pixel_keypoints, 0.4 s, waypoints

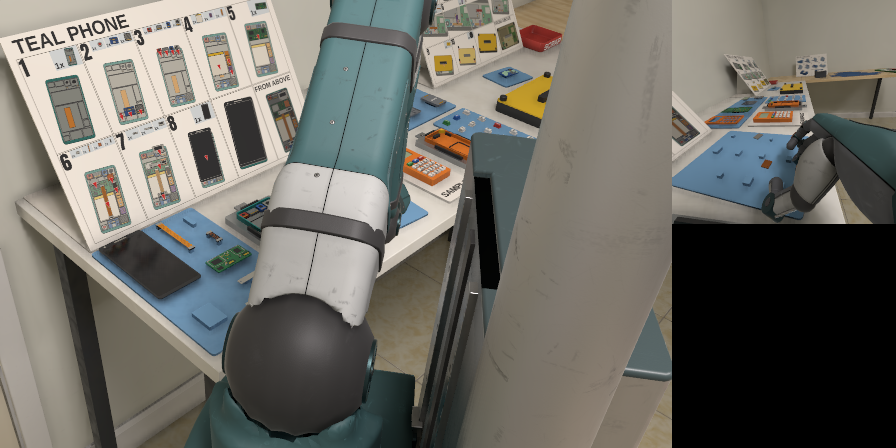R 47 -27 1181, -43 16 89, 82 -36 45, 30, tips 16 16 107, 16 78 108, 7 43 74. Base. Camera 1507, 7 -81 -58

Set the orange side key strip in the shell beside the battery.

R581426514541504492561485502t500500500i500500500m500500500 B500500500
